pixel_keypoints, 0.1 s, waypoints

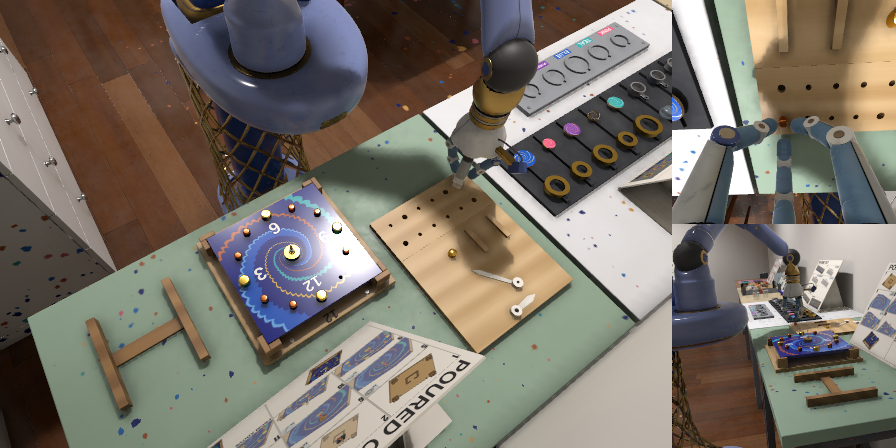R 242 -97 829, -1 50 86, -100 2 -2, 19, tips 0 -17 147, 15 9 146, -15 9 146. Base. Camera 715, 1 -50 -86

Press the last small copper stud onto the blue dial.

R643358500633423500616423501t500501499i499499500m501499499 B500501500
